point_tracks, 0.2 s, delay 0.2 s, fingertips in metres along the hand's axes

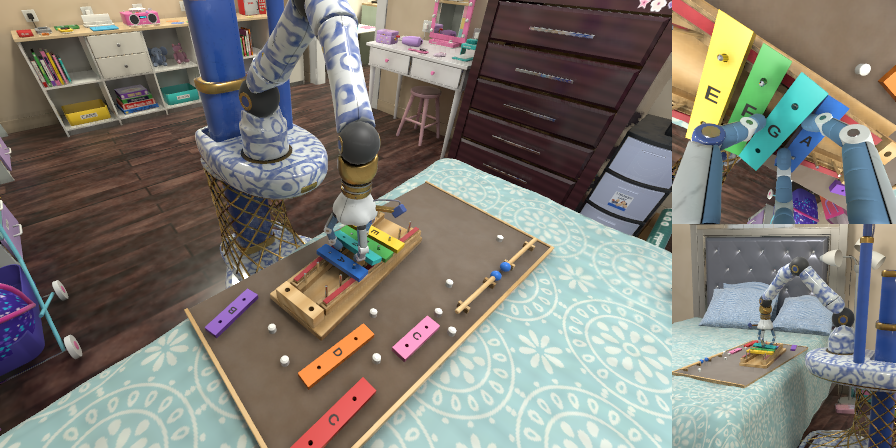R 38 50 731, -1 77 64, -66 47 -58, 46, tips 0 -32 147, 26 16 146, -27 15 147. Base. Camera 597, 1 -77 -64
0: (354.3, 202.2, 0.654)
1: (360.7, 237.7, 0.750)
2: (342.3, 252.7, 0.712)
3 thumb: (0.000, -0.032, 0.147)
4 index: (0.026, 0.016, 0.146)
5 middle: (-0.027, 0.015, 0.147)
base: (0.000, 0.000, 0.000)

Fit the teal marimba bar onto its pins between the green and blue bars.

0: (353.8, 203.7, 0.654)
1: (360.2, 239.0, 0.750)
2: (341.5, 254.3, 0.711)
3 thumb: (0.000, -0.031, 0.146)
4 index: (0.029, 0.016, 0.146)
5 middle: (-0.030, 0.017, 0.147)
